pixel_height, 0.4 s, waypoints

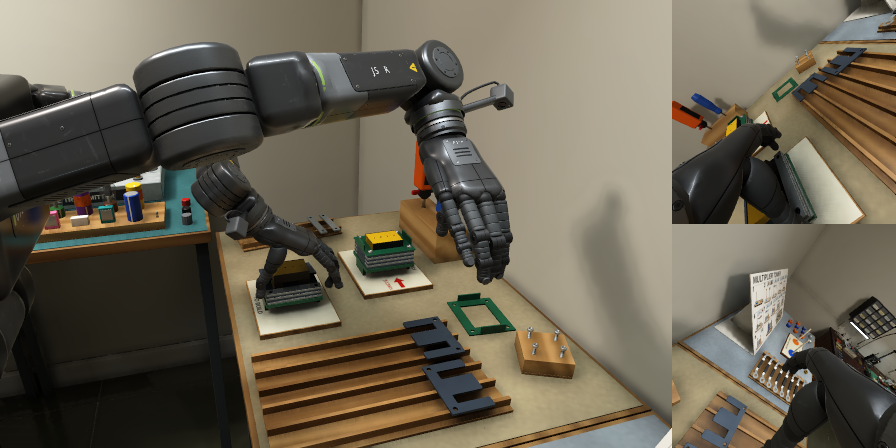R 162 289 543, 2 100 -8, 30 -9 -95, 96, tips 16 -24 117, 21 94 125, 4 98 125, -13 117 116, -28 112 97. L -60 472 754, 7 100 1, -98 7 -19, 96, tips 16 21 118, 21 -113 120, 5 -98 125, -13 -114 118, -28 -111 98. Base. Camera 529, 0 42 91, 100 0 0

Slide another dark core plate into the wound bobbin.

R468266219t500503502i500520494m500516496r500498501l500500500 L299284062t500499500i500500500m500499500r500500500l500500500 B500500500
